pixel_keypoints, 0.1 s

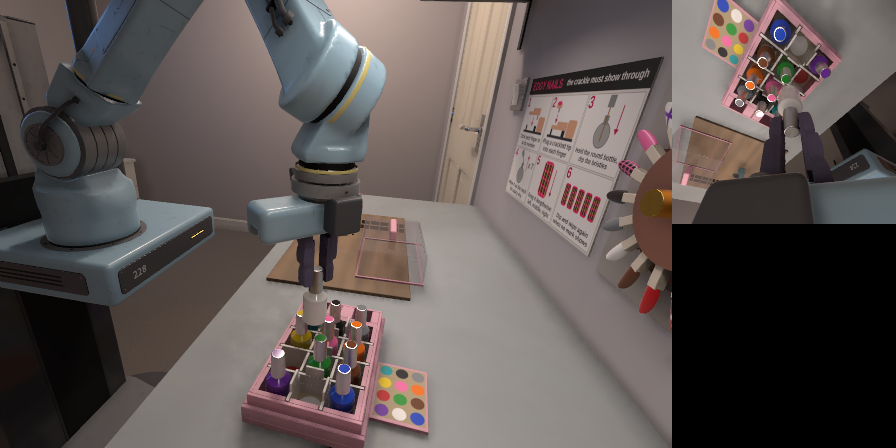R -16 52 366, -6 93 36, -82 16 -55, 14. Base. Camera 342, 6 -93 -36

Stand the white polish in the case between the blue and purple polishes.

R488446409491609410474617429 B500500500
